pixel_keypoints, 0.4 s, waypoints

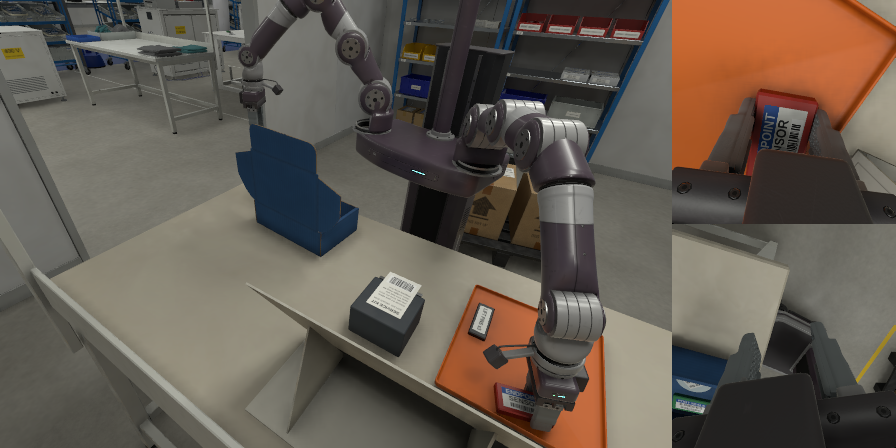R -275 -340 1175, -4 82 56, 11 -56 82, 48. L 348 314 583, 11 85 52, -28 53 -80, 51. Base. Camera 592, 4 -83 -56

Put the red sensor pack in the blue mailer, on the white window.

R417300500 L709657488697755492691704485 B500500500
